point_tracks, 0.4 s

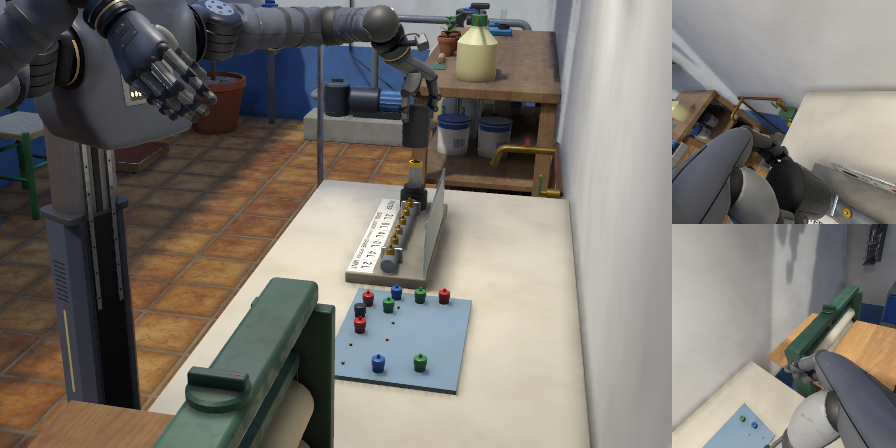R -181 -187 1149, 70 55 46, 21 46 -87, 96, tips 15 -12 123, 21 106 124, 4 106 125, -13 107 122, -28 104 102. L 177 -237 1810, -1 93 36, -77 22 -59, 51, tips 15 -8 125, 24 -73 126, 6 -74 125, -10 -43 56, -22 -42 51. Base. Camera 696, 1 -93 -36
0: (129.4, 27.1, 1.094)
1: (198.2, 72.1, 1.199)
2: (204.5, 99.1, 1.099)
3: (0.015, -0.012, 0.123)
4: (0.021, 0.106, 0.124)
5: (0.004, 0.106, 0.125)
6: (-0.013, 0.107, 0.122)
7: (-0.028, 0.104, 0.102)
10: (420.6, 55.8, 1.767)
11: (406.1, 114.6, 1.790)
12: (429.8, 109.8, 1.831)
13: (0.015, -0.008, 0.125)
14: (0.024, -0.073, 0.126)
15: (0.006, -0.074, 0.125)
16: (-0.010, -0.043, 0.056)
17: (-0.022, -0.042, 0.051)
base: (0.000, 0.000, 0.000)

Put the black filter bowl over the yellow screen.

0: (129.4, 27.2, 1.094)
1: (198.2, 72.3, 1.199)
2: (204.4, 99.2, 1.099)
10: (419.1, 65.6, 1.831)
11: (409.2, 122.2, 1.855)
12: (424.0, 117.5, 1.894)
13: (0.016, -0.031, 0.122)
14: (0.023, -0.061, 0.123)
15: (0.005, -0.063, 0.121)
16: (-0.010, -0.042, 0.056)
